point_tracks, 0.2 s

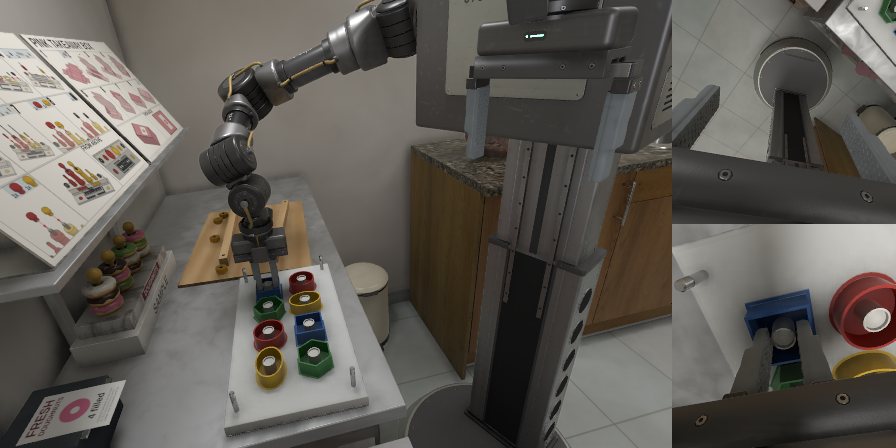R -153 130 803, 8 90 43, 98 -15 13, 24. L 193 -68 356, 8 90 44, -61 -30 73, 110. Base. Camera 506, -8 -90 -44
0: (257.1, 233.8, 0.751)
1: (256.7, 283.0, 0.800)
2: (276.3, 279.6, 0.805)
10: (550.8, 15.5, 0.304)
11: (471.1, 145.1, 0.404)
12: (605.4, 166.5, 0.309)
base: (0.000, 0.000, 0.000)

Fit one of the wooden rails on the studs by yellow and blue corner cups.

0: (255.5, 225.8, 0.743)
1: (255.2, 276.0, 0.792)
2: (275.0, 272.7, 0.797)
10: (551.0, 15.5, 0.304)
11: (471.2, 145.0, 0.404)
12: (605.5, 166.4, 0.309)
